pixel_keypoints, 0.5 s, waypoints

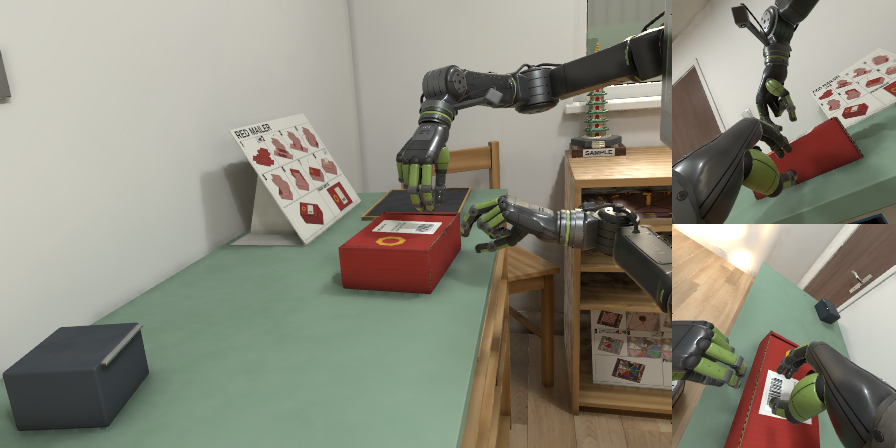R 173 -41 1013, 10 96 26, -58 27 -77, 34, tips 15 22 124, 24 71 125, 7 72 125, -10 40 66, -21 39 60. L 247 25 998, -73 52 46, 62 78 10, 24, tips 15 -27 124, 24 -66 125, 6 -66 126, -10 -40 66, -21 -39 60. Base. Camera 1132, -10 -96 -25

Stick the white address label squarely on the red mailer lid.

R600334516616428522581439502t500477500i500523500m500522500r500500500l500500499 L687454411646554420607484425t500528500i500472500m500472500r500500500l500500500 B500500500
